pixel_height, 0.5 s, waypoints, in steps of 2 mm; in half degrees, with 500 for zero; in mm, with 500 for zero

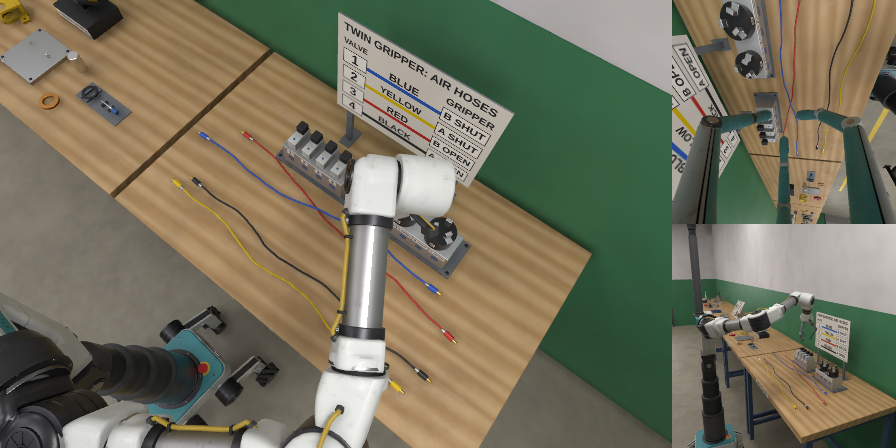R 73 783 365, -15 93 34, -95 -4 -32, 44, tips 0 -29 200, 24 14 200, -24 14 200. Camera 1998, 0 92 38, 100 -1 0

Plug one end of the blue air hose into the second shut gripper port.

R407250538480549447499t500500500i500500500m500500500
